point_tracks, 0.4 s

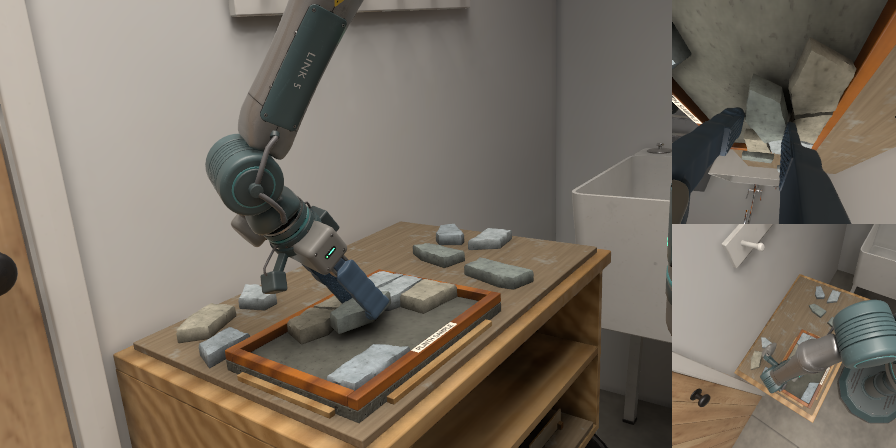R 19 95 863, 50 61 62, -61 -25 75, 49. Base. Camera 397, -9 -96 -27
0: (302.5, 240.0, 0.789)
1: (364.6, 300.4, 0.837)
2: (333.1, 283.5, 0.888)
base: (0.000, 0.000, 0.000)

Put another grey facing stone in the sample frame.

0: (308.7, 248.2, 0.781)
1: (362.6, 306.1, 0.843)
2: (335.2, 286.1, 0.885)
